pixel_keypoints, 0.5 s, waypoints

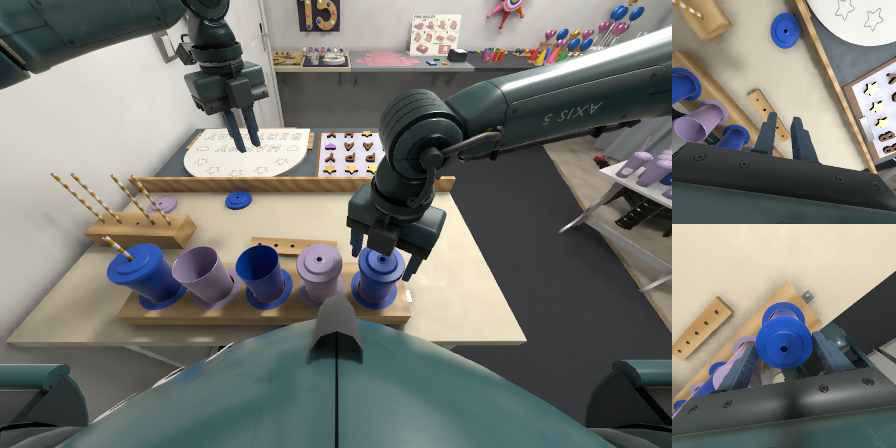R 73 58 359, 0 67 75, 86 38 -33, 77. L -173 -160 438, 1 66 75, 72 -53 45, 21. Base. Head 0 48. Camera 1297, 0 -67 -74

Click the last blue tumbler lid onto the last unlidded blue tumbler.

R568441438517512464586558442 L379327725422397693377417673 B500500500 E501500
